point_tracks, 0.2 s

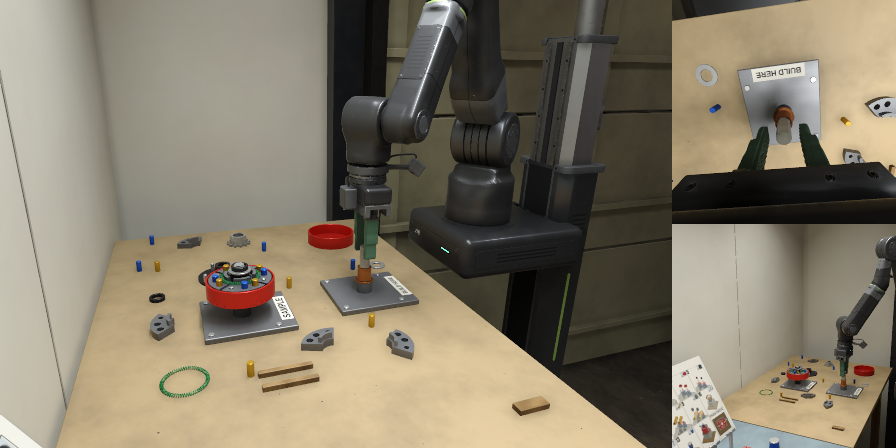R 52 42 844, -2 95 31, 29 30 -91, 37. Base. Camera 395, 1 -95 -31
0: (366.5, 180.9, 0.807)
1: (358.8, 241.5, 0.870)
2: (369.8, 252.4, 0.818)
base: (0.000, 0.000, 0.000)

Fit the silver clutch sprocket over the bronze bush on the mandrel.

0: (361.1, 162.8, 0.806)
1: (353.8, 224.7, 0.869)
2: (364.5, 234.6, 0.817)
base: (0.000, 0.000, 0.001)
